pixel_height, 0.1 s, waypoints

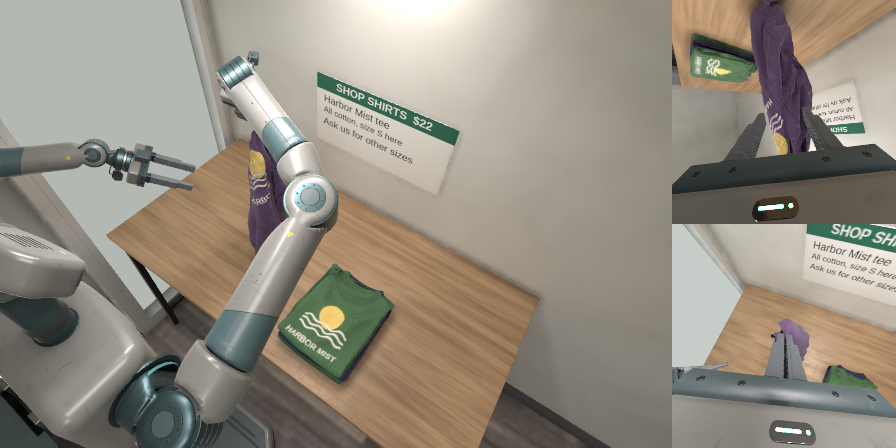R -191 689 916, 1 84 54, 93 18 -31, 3. L -420 876 876, 89 45 12, -13 0 99, 69. Base. Camera 1319, 3 78 63, 100 -4 0

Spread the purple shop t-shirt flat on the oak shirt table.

R260134584490486493497 L188175445501496495500 B500500500
